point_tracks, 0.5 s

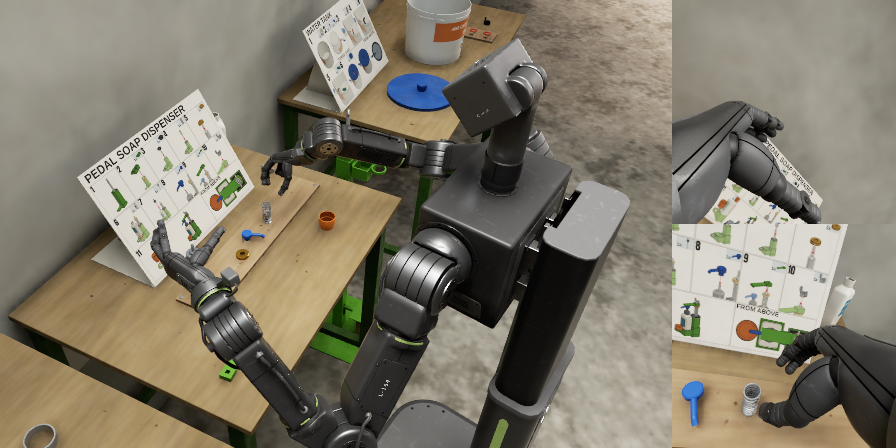R -154 -94 1559, -33 87 36, -72 -48 51, 42, tips 13 12 104, 20 67 105, 5 67 105, -8 34 55, -18 33 50. L -243 9 1048, 5 -78 63, 100 9 3, 81, tips 13 10 103, 18 -89 104, 3 -89 105, -11 -90 102, -24 -88 86. Base. Camera 1934, 3 -74 -67
0: (287.6, 140.7, 1.515)
1: (281.3, 190.8, 1.543)
2: (264.7, 179.6, 1.574)
3: (0.013, 0.012, 0.104)
4: (0.020, 0.067, 0.105)
5: (0.005, 0.067, 0.105)
6: (-0.008, 0.034, 0.055)
7: (-0.018, 0.033, 0.050)
10: (174.7, 289.0, 0.973)
11: (219.8, 230.9, 1.050)
12: (159.3, 225.7, 1.047)
13: (0.013, 0.010, 0.103)
14: (0.018, -0.089, 0.104)
15: (0.003, -0.089, 0.105)
16: (-0.011, -0.090, 0.102)
17: (-0.024, -0.088, 0.086)
base: (0.000, 0.000, 0.000)

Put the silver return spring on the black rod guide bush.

0: (285.0, 148.4, 1.523)
1: (278.8, 198.1, 1.551)
2: (262.3, 186.7, 1.582)
10: (174.6, 288.9, 0.973)
11: (219.7, 230.9, 1.050)
12: (159.2, 225.7, 1.047)
